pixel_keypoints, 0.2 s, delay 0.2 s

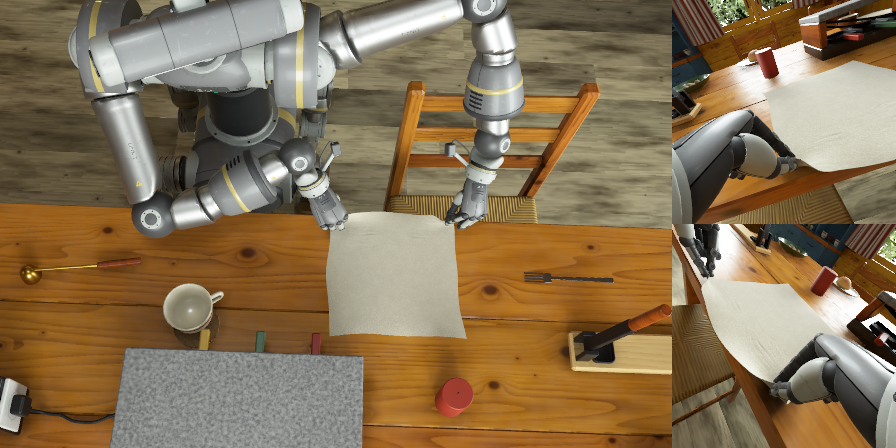R 11 -12 1494, 17 29 94, 49 81 -34, 0, tips 12 33 105, 14 43 105, 5 37 59, -8 33 53, -18 33 48. L 248 -8 1499, -42 47 78, -11 -88 47, 0, tips 13 -35 105, 15 -43 106, 5 -37 61, -8 -34 54, -18 -33 49. Camera 1384, 2 -41 -91

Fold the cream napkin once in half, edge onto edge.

R493461496501480497507495495t502522490i504480490m500500496r500500497l500500497 L644451495612485496613497496t501479491i502520490m500500496r500500497l501500497
